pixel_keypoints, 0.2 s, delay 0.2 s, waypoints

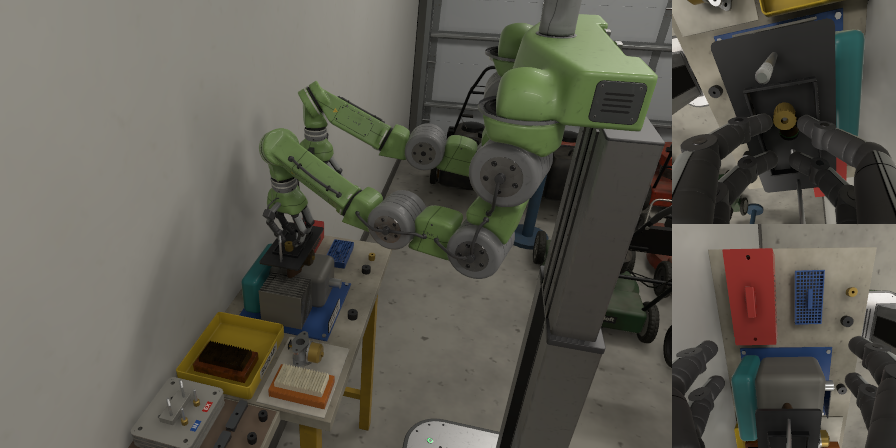R -55 -102 1457, -1 86 51, 97 14 -22, 115, tips 18 -66 147, 18 65 147, -18 66 147, -18 -66 147. L -108 29 1287, 7 78 62, -88 -24 40, 21, tips 18 19 147, 18 -18 147, -18 -13 145, -18 13 145. Base. Camera 1771, 0 -86 -51

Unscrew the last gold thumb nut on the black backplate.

R479385500456440501505449499t500500500i500500500m500500500r500500500 L450462504458521496460527495t500494500i500505500m500500502r500500502 B500500500
